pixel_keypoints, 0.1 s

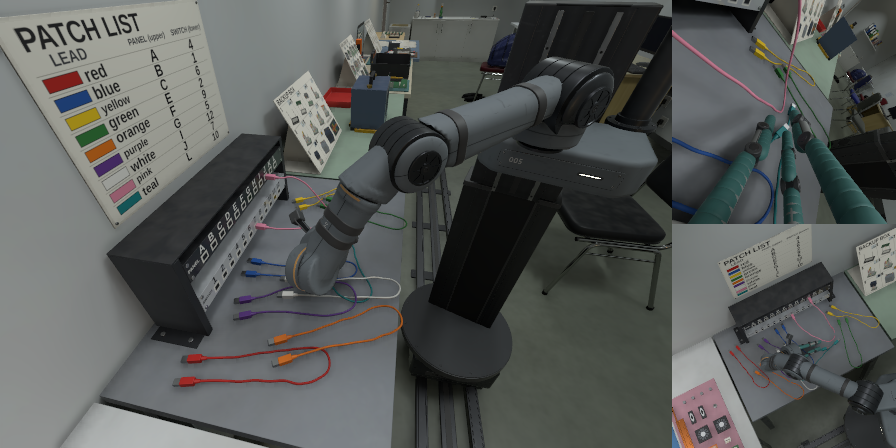R -3 19 792, 12 -19 97, 5 -98 -20, 27. Base. Camera 576, -1 -77 -63

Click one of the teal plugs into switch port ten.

R493524513502521509502499513 B500500500
